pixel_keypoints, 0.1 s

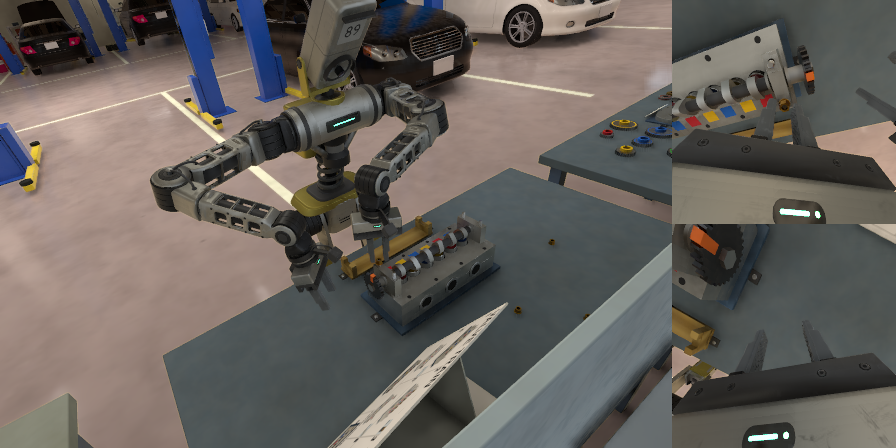R -21 172 871, 38 78 49, -21 59 -78, 50. L 105 77 889, 14 81 57, -99 14 3, 22. Base. Camera 758, -14 -81 -57

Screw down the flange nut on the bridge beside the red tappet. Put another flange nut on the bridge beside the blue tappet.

R470550500 L543467491532532493561527492 B500500500
